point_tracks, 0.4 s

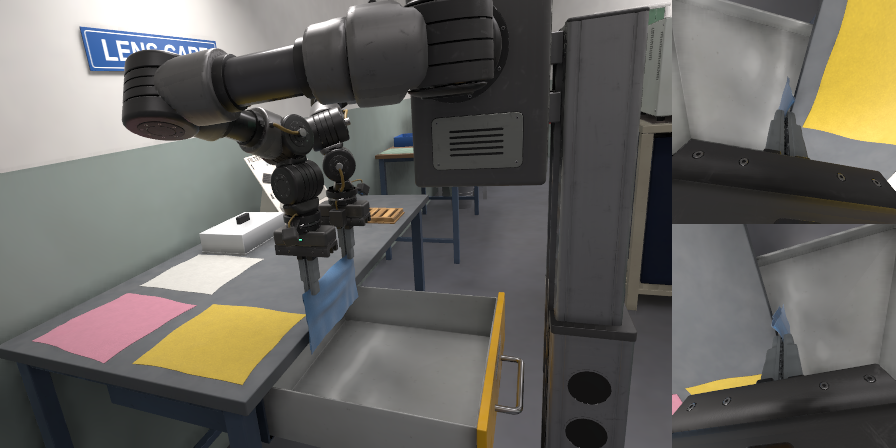R 27 67 1018, 10 96 28, 91 2 -41, 2. L -47 123 854, 11 96 27, -91 -2 41, 3. Base. Camera 1288, -10 -96 -28
0: (341.7, 201.8, 0.985)
1: (342.4, 251.9, 1.023)
2: (351.3, 252.3, 1.013)
10: (302.8, 227.6, 0.821)
11: (305.7, 286.1, 0.859)
12: (316.0, 287.0, 0.849)
base: (0.000, 0.000, 0.000)

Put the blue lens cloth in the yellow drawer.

0: (343.4, 223.7, 1.000)
1: (344.5, 272.2, 1.037)
2: (352.4, 272.8, 1.029)
10: (306.2, 253.6, 0.837)
11: (307.7, 310.0, 0.875)
12: (319.1, 311.3, 0.864)
